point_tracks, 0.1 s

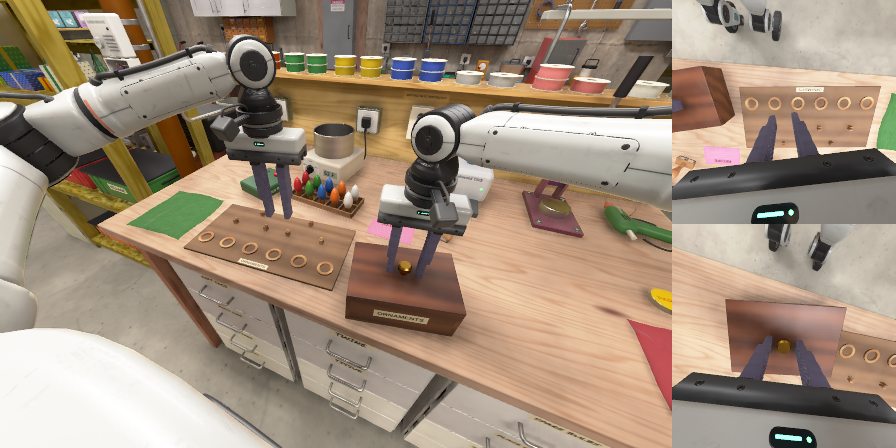R 134 85 466, 0 76 65, -97 -17 20, 44. L -120 -28 501, 0 77 64, -98 -12 14, 28. Base. Camera 465, 0 -76 -64
0: (417.6, 218.7, 0.388)
1: (420.8, 269.9, 0.460)
2: (387.3, 263.1, 0.472)
10: (267.6, 155.3, 0.424)
11: (267.0, 208.4, 0.505)
12: (288.9, 210.9, 0.498)
base: (0.000, 0.000, 0.000)

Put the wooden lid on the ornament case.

0: (421.5, 207.4, 0.373)
1: (424.2, 262.2, 0.444)
2: (389.3, 255.4, 0.456)
